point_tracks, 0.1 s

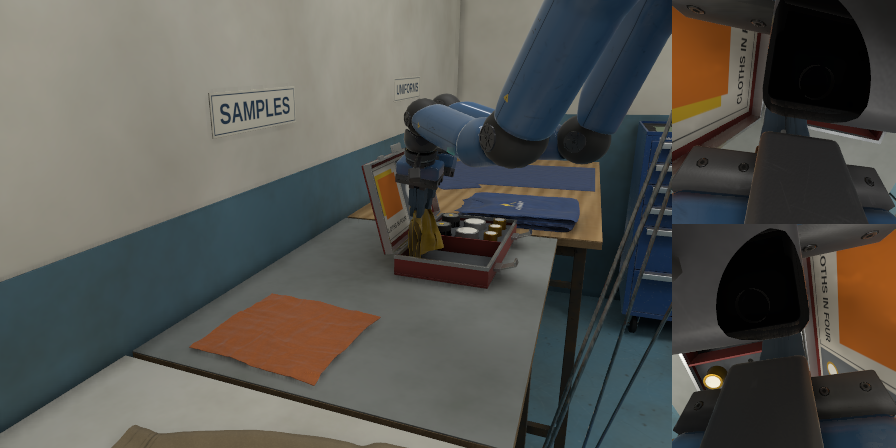R 214 -49 1257, -19 97 12, -89 -22 39, 3. L 186 -31 1202, 3 85 53, 90 21 -39, 5. Base. Camera 457, -3 -96 -28
0: (435.0, 152.7, 1.242)
1: (428.9, 203.4, 1.253)
2: (419.7, 201.4, 1.262)
10: (419.3, 161.4, 1.138)
11: (421.5, 210.4, 1.197)
12: (411.0, 208.1, 1.206)
base: (0.000, 0.000, 0.000)

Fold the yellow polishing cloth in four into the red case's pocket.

0: (435.5, 156.4, 1.244)
1: (428.9, 206.9, 1.255)
2: (420.8, 205.1, 1.263)
10: (419.8, 165.5, 1.140)
11: (422.3, 214.3, 1.198)
12: (411.0, 211.9, 1.209)
